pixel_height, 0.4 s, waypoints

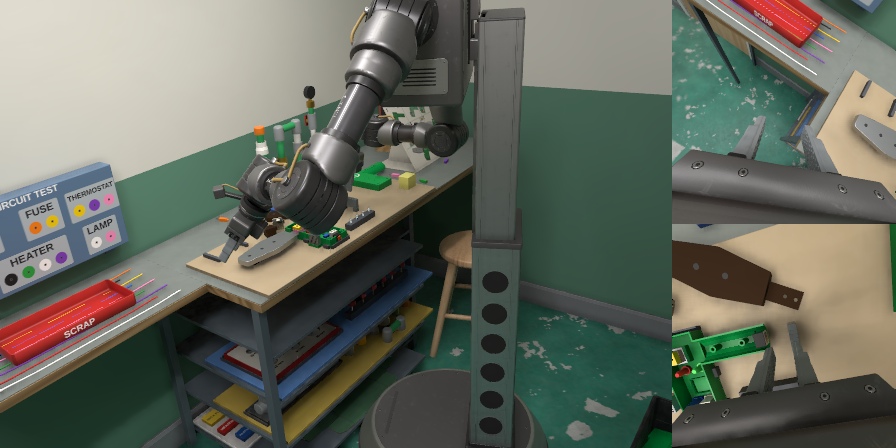R -26 705 1824, -15 98 11, 63 1 78, 25. L -299 611 1243, -55 82 15, 26 0 97, 50. Base. Camera 797, -3 41 91, 100 8 0

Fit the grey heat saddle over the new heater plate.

R348187092502500501500 L229250186 B500500500
